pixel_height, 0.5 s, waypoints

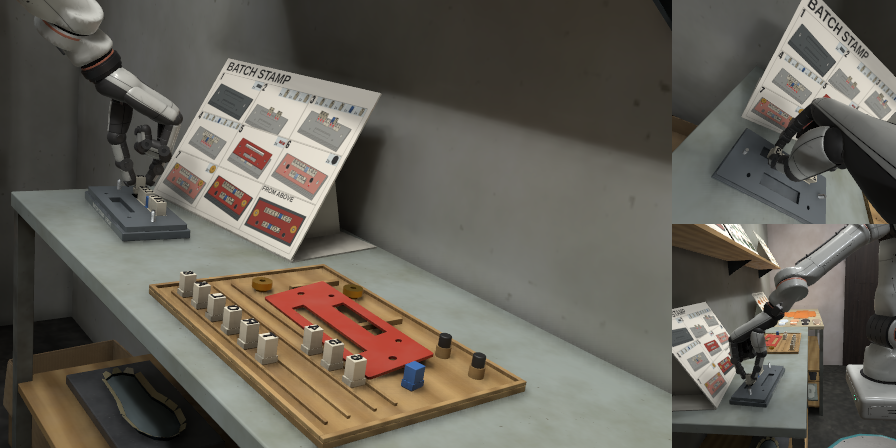R -301 323 1307, 0 100 0, 86 0 50, 0, tips 30 49 177, 29 83 178, 7 58 91, -14 54 83, -30 53 77. Base. Camera 388, 3 27 96, 99 -12 0

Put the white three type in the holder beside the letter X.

R143178060499492499501t500505499i500495498m500500500r500500500l501500501 B500501500
